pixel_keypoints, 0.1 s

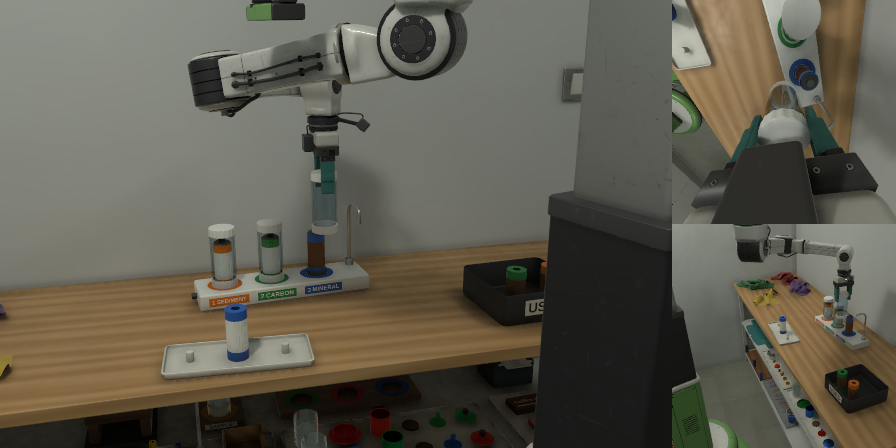R -25 -87 1511, 2 96 29, -21 -28 94, 58. Base. Camera 613, -2 -96 -28

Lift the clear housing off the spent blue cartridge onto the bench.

R494389485496475486493463482 B500500500
